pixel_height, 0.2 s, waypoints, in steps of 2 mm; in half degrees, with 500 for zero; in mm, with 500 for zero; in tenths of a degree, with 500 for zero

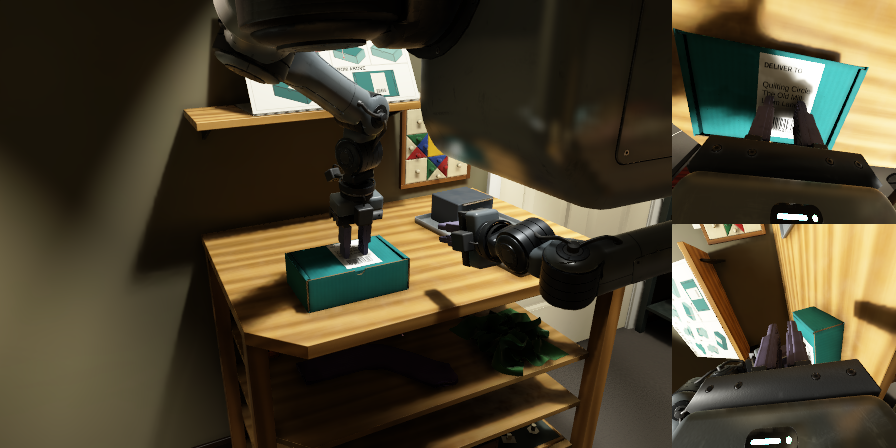R 201 368 870, -36 26 90, 9 97 -24, 13. L 24 424 930, -5 99 13, 93 0 37, 30. Base. Camera 1308, -1 37 93, 100 3 0

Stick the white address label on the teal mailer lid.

R458228473500500500500 L353248441500500500501 B500500500
